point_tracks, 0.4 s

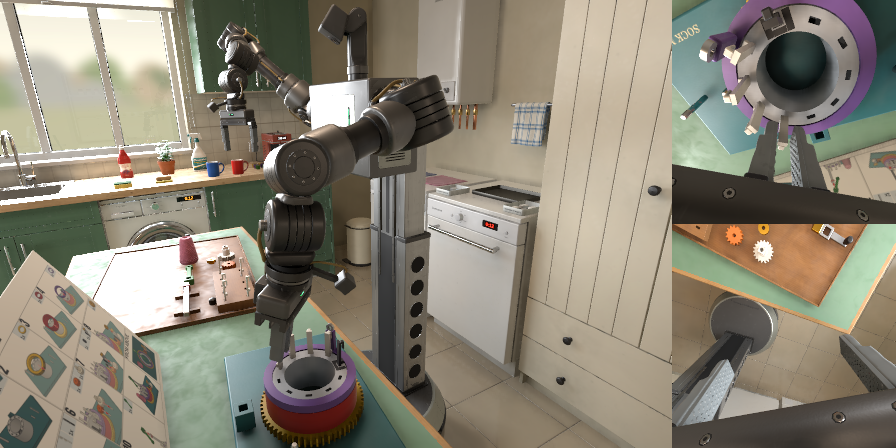R -317 -255 1277, 4 95 30, -87 -12 48, 110. L -88 195 602, -14 93 35, -25 30 -92, 15. Base. Camera 482, -4 -95 -31
0: (235.5, 109.0, 1.241)
1: (254.7, 147.0, 1.246)
2: (225.5, 146.1, 1.309)
10: (286.6, 280.4, 0.561)
11: (274.7, 354.2, 0.586)
12: (283.2, 340.8, 0.618)
base: (0.000, 0.000, 0.000)

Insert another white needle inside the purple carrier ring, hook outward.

0: (235.6, 109.0, 1.241)
1: (254.8, 147.0, 1.246)
2: (225.6, 146.1, 1.309)
10: (273.0, 248.5, 0.581)
11: (261.5, 321.1, 0.607)
12: (275.8, 310.2, 0.639)
